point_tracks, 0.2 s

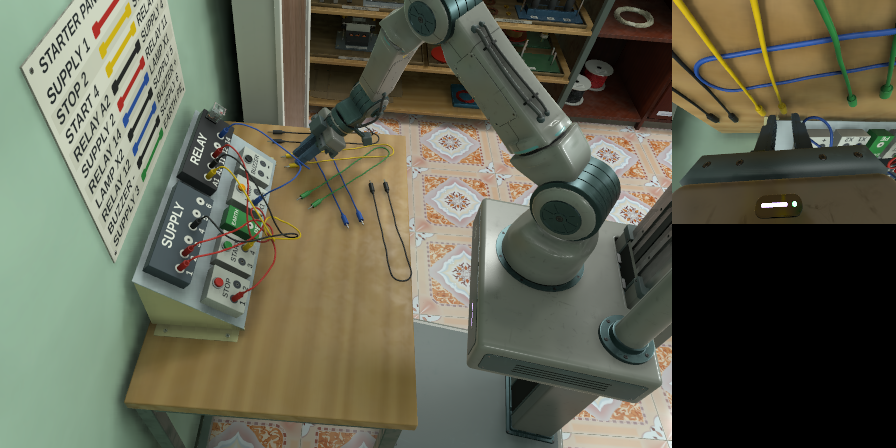R -88 -163 1242, -73 53 44, 20 77 -60, 21. Base. Camera 1692, 6 -64 -77
0: (334.7, 125.2, 1.190)
1: (297.3, 149.7, 1.254)
2: (300.0, 161.5, 1.230)
base: (0.000, 0.000, 0.000)

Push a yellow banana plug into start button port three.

0: (334.7, 124.0, 1.200)
1: (297.2, 150.4, 1.259)
2: (301.2, 161.8, 1.235)
